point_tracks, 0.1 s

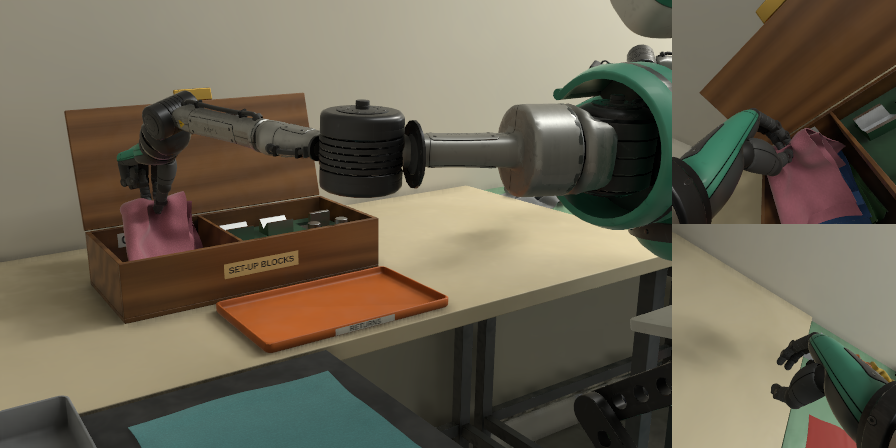R 471 -131 1507, -14 97 17, -53 -22 82, 30, tips 15 25 124, 24 69 125, 6 70 125, -10 40 66, -21 40 60. L -291 -31 1215, -12 87 47, 52 46 -72, 0, tips 17 -42 123, 23 -57 124, 6 -56 124, -10 -43 56, -22 -42 51. Base. Camera 434, -1 -96 -27
0: (582.5, 97.4, 1.486)
1: (580.4, 159.5, 1.486)
2: (560.8, 155.7, 1.527)
3: (0.015, 0.025, 0.124)
4: (0.024, 0.069, 0.125)
5: (0.006, 0.070, 0.125)
6: (-0.010, 0.040, 0.066)
7: (-0.021, 0.040, 0.060)
10: (155.3, 134.9, 1.158)
11: (157.0, 206.7, 1.207)
12: (152.7, 201.2, 1.222)
13: (0.017, -0.042, 0.123)
14: (0.023, -0.057, 0.124)
15: (0.006, -0.056, 0.124)
16: (-0.010, -0.043, 0.056)
17: (-0.022, -0.042, 0.051)
base: (0.000, 0.000, 0.000)

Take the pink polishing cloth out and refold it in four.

0: (583.0, 95.9, 1.486)
1: (578.1, 157.5, 1.482)
2: (558.5, 153.7, 1.523)
3: (0.015, 0.024, 0.124)
6: (-0.010, 0.040, 0.065)
10: (156.2, 110.2, 1.146)
11: (159.6, 185.4, 1.189)
12: (155.3, 180.8, 1.204)
13: (0.017, -0.055, 0.117)
14: (0.022, -0.049, 0.121)
15: (0.006, -0.049, 0.121)
17: (-0.022, -0.042, 0.050)
